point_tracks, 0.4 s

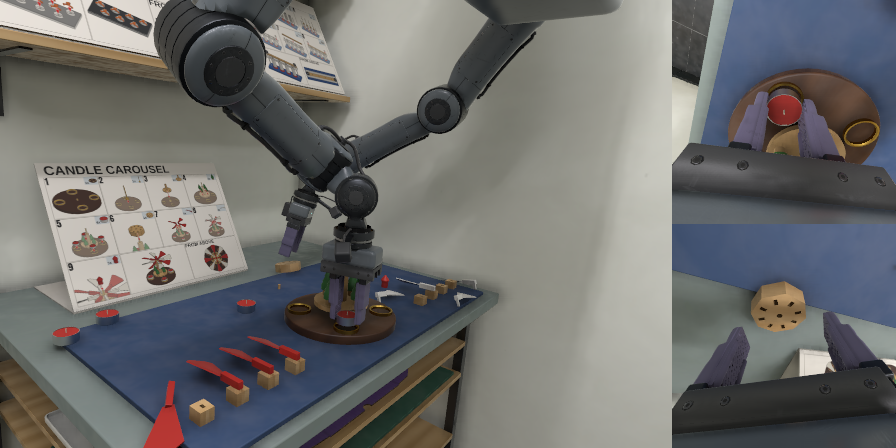R -121 65 1133, -33 94 10, -11 7 -99, 82. L 21 156 764, -7 98 19, -92 -14 38, 35. Base. Camera 1203, 7 -98 -19
0: (302.9, 204.3, 1.121)
1: (292.3, 245.6, 1.183)
2: (283.8, 250.4, 1.082)
10: (351.9, 245.6, 0.741)
11: (332.4, 308.6, 0.774)
12: (361.5, 315.4, 0.753)
base: (0.000, 0.000, 0.000)

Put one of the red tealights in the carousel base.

0: (302.9, 204.2, 1.121)
1: (292.4, 245.5, 1.183)
2: (283.8, 250.3, 1.083)
10: (351.6, 250.4, 0.743)
11: (334.4, 313.4, 0.776)
12: (358.4, 319.2, 0.759)
